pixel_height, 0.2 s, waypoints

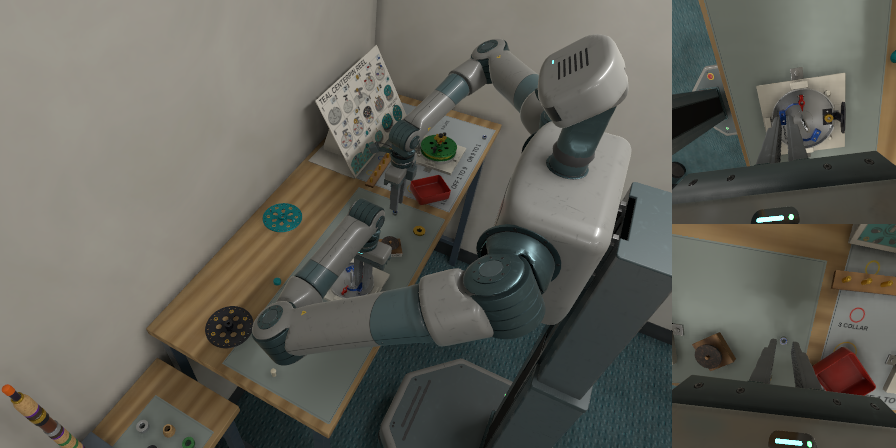R 184 1089 1098, 0 100 0, 49 0 87, 28. L 66 1090 792, 0 100 0, -87 0 49, 10. Base. Camera 1139, 0 73 68, 100 1 0

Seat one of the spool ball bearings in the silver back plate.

R395202048500500500500 L362281048500500500490 B500500500
